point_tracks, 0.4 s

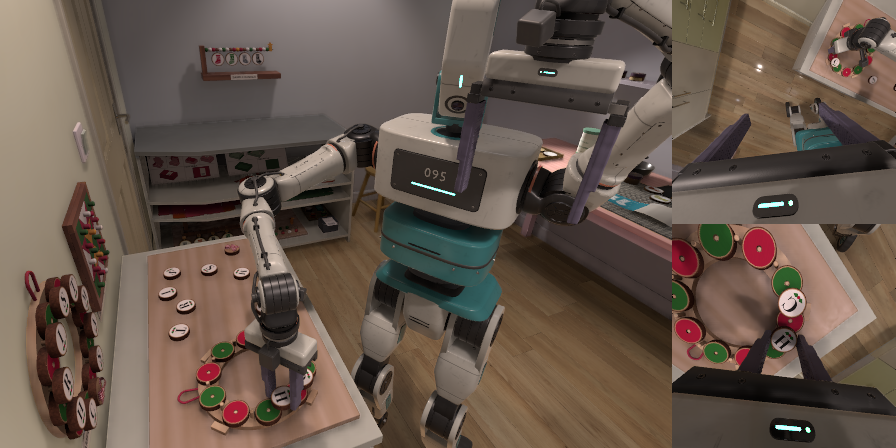R -105 340 780, -3 87 49, 88 26 -39, 48. L 230 -36 504, -4 87 49, -82 -31 48, 128. Base. Camera 745, 4 -87 -49
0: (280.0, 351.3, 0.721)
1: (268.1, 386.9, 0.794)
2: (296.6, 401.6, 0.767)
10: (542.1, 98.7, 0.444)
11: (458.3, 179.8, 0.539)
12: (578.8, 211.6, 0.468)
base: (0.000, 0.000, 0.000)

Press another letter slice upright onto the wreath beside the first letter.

0: (280.5, 354.7, 0.727)
1: (270.6, 390.8, 0.797)
2: (294.8, 403.3, 0.775)
10: (542.1, 98.7, 0.444)
11: (458.3, 179.7, 0.539)
12: (578.8, 211.6, 0.468)
